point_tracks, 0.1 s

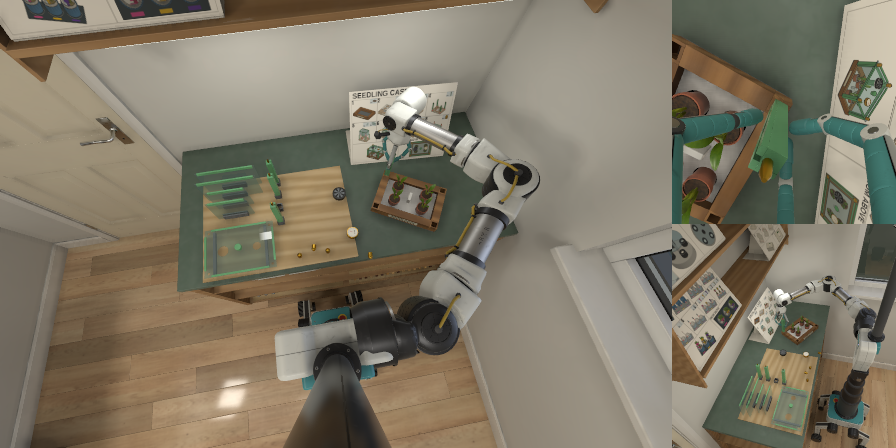R 220 -250 1078, -1 38 92, 35 -86 36, 24, tips 0 -31 198, 9 8 195, -9 8 194. Base. Camera 1030, 0 -36 -93
0: (396.3, 140.9, 0.967)
1: (388.2, 165.0, 1.070)
2: (391.2, 156.5, 1.086)
3: (0.000, -0.031, 0.198)
4: (0.009, 0.008, 0.195)
5: (-0.009, 0.008, 0.194)
base: (0.000, 0.000, 0.000)

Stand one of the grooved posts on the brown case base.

0: (396.4, 140.8, 0.967)
1: (387.8, 166.1, 1.068)
2: (391.7, 155.3, 1.087)
3: (0.000, -0.035, 0.197)
4: (0.016, 0.010, 0.197)
5: (-0.014, 0.010, 0.196)
